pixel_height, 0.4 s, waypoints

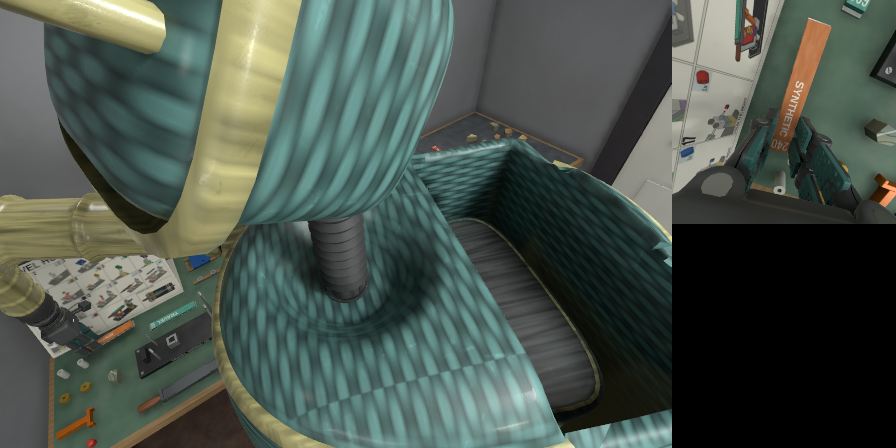R -866 906 471, 0 100 2, 61 2 -79, 24. Base. Camera 954, -8 71 70, 99 11 0

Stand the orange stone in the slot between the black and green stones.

R069318204500500500492 B500500500
